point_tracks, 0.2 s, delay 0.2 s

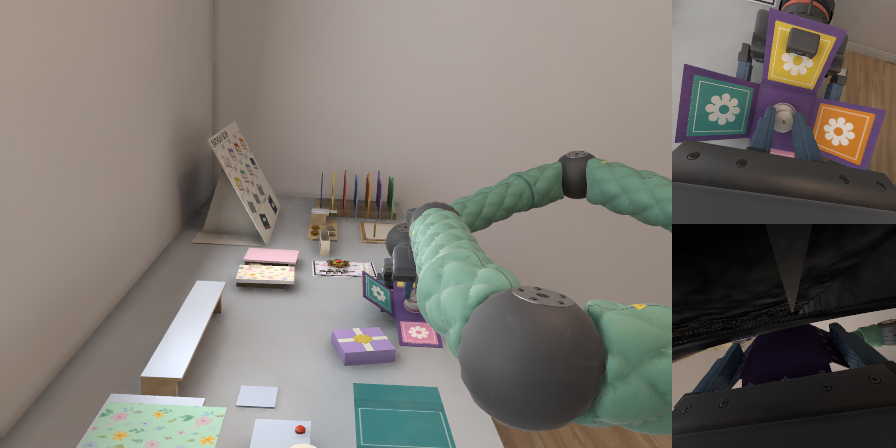R 150 156 1202, -1 55 -83, 100 5 2, 110. L 151 128 1186, -5 58 81, 100 5 2, 23. Base. Camera 490, 6 -96 -27
0: (408.3, 266.5, 1.302)
1: (379.8, 303.2, 1.200)
2: (447.7, 306.4, 1.203)
10: (425.7, 257.0, 1.088)
11: (426.6, 291.7, 1.186)
12: (403.9, 290.5, 1.185)
base: (0.000, 0.000, 0.000)

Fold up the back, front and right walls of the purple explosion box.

0: (408.3, 266.0, 1.302)
1: (379.8, 302.6, 1.200)
2: (447.7, 305.8, 1.203)
10: (424.9, 262.4, 1.094)
11: (429.8, 297.2, 1.191)
12: (399.3, 295.7, 1.190)
